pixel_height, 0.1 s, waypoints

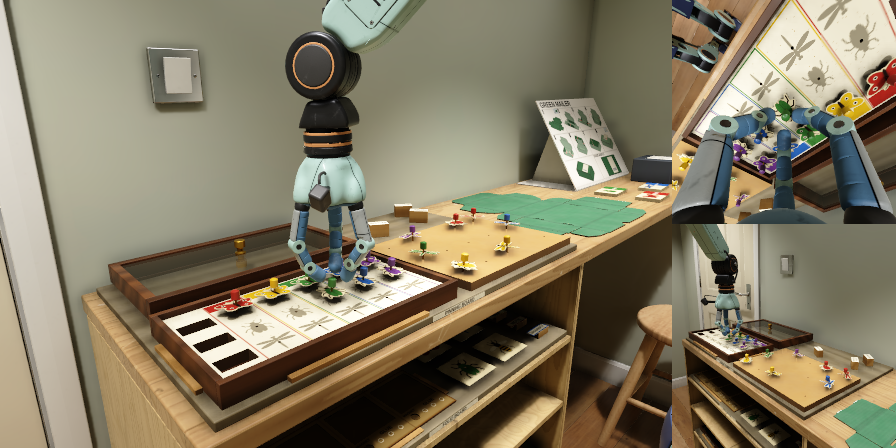R -9 216 568, 1 100 2, -81 0 59, 23, tips 0 -20 147, 17 10 147, -16 10 147. Base. Camera 291, -1 27 96, 100 3 0

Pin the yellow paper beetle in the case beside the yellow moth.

R394246087499464500503t500499500i501501500m498501500 B500500500
